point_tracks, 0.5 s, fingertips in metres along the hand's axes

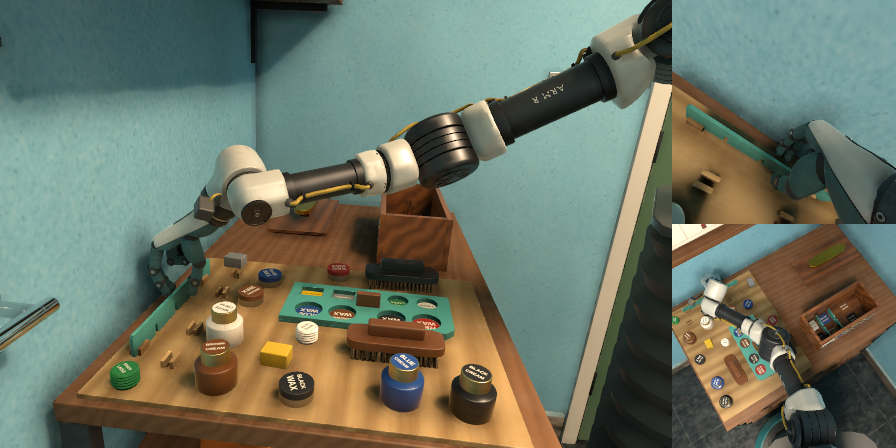R -259 104 757, -4 94 33, -99 -8 11, 25, tips 15 27 125, 24 67 125, 7 67 125, -10 40 66, -22 39 60. Base. Camera 395, 5 -95 -32
0: (174.0, 217.1, 0.718)
1: (192.0, 286.8, 0.755)
2: (166.3, 284.2, 0.760)
3 thumb: (0.015, 0.027, 0.125)
4 index: (0.024, 0.067, 0.125)
5 middle: (0.007, 0.067, 0.125)
6 ring: (-0.010, 0.040, 0.066)
7 little: (-0.022, 0.039, 0.060)
base: (0.000, 0.000, 0.000)

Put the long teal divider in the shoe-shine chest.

0: (174.2, 216.9, 0.718)
1: (188.9, 286.3, 0.756)
2: (169.7, 284.3, 0.759)
3 thumb: (0.015, 0.034, 0.124)
4 index: (0.023, 0.063, 0.125)
5 middle: (0.006, 0.062, 0.125)
6 ring: (-0.010, 0.040, 0.065)
7 little: (-0.021, 0.039, 0.060)
